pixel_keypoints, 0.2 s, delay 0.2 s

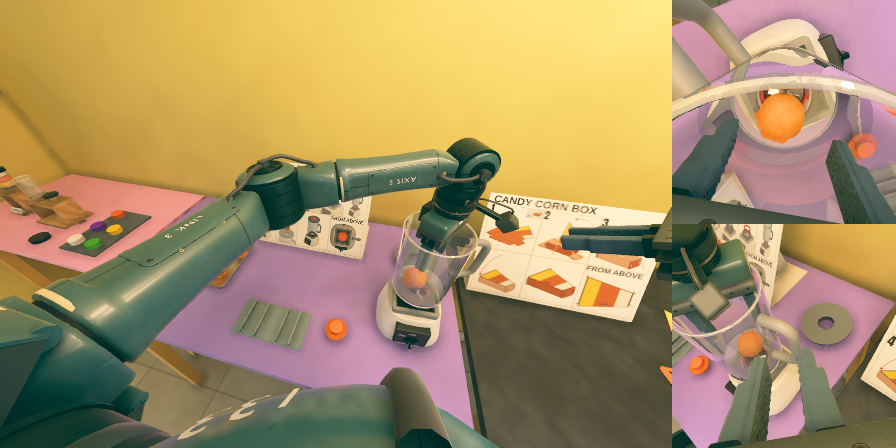R 357 21 332, -45 2 89, 83 -37 43, 21. L 201 67 475, -1 77 64, -75 42 -52, 66. Base. Head 15 40. Camera 608, 0 -77 -64

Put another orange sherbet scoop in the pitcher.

L616460461585549463606519467 B500500500
